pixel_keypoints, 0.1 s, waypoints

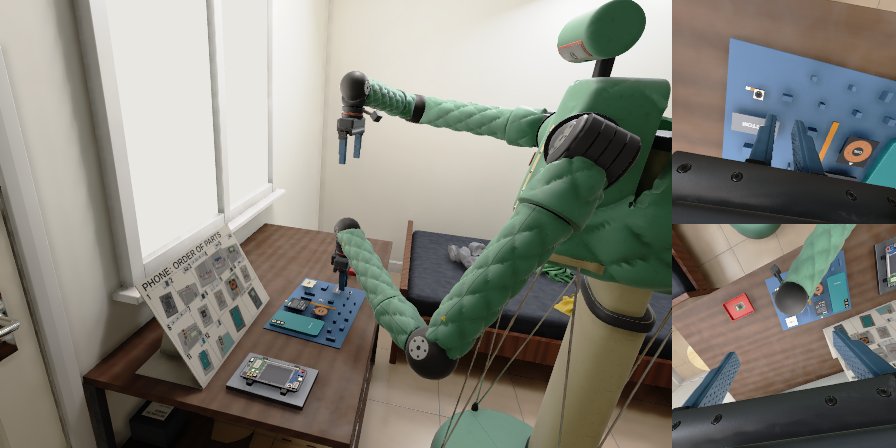R 44 -211 1158, -6 93 36, -41 31 -86, 110. L 25 215 1292, -6 93 36, -31 33 -89, 20. Camera 720, 6 -93 -36

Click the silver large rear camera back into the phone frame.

R516340501520395501505404501 L513548533509596532513589531
